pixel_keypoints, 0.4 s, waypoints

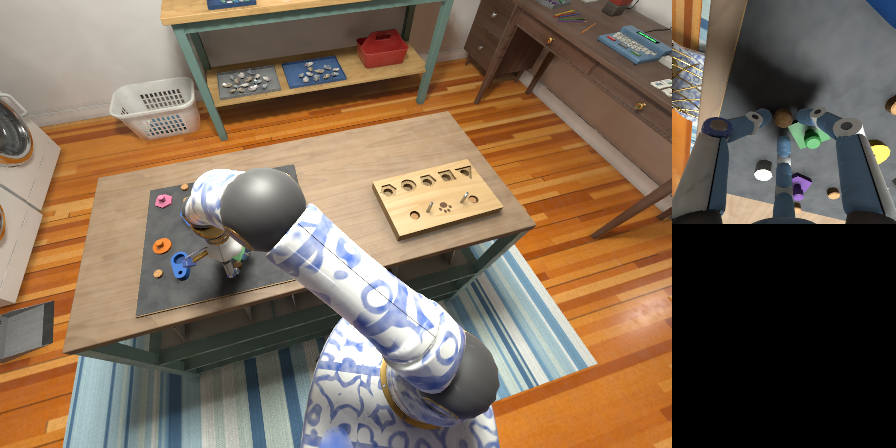R -280 106 804, -1 54 84, -18 -83 53, 34, tips 0 -25 147, 22 13 147, -22 12 147. Base. Camera 774, 0 -53 -85

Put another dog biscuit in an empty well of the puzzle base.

R388528514401573510401543515t500500500i500500500m500500500
